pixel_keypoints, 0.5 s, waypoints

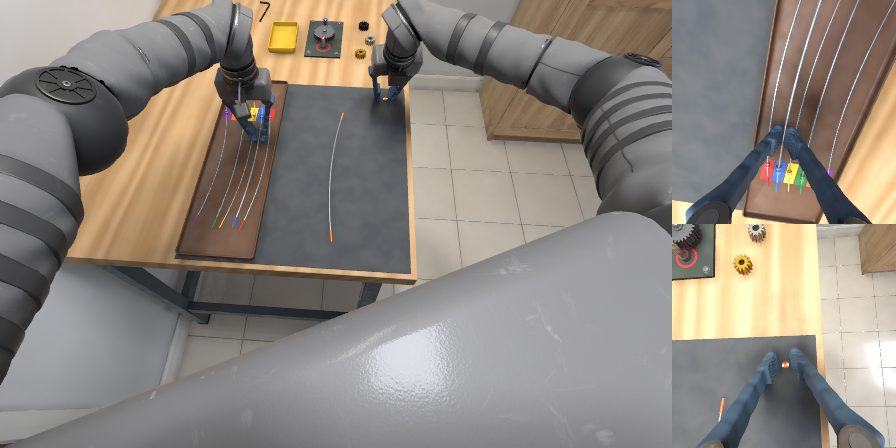R 122 -324 832, -2 10 99, 100 -5 2, 18. L -178 -206 773, 0 46 89, -100 -2 1, 2. Camera 605, 0 -46 -89

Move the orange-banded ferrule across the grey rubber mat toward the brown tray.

R557265507540306506555305506 L410302502419365501425365501
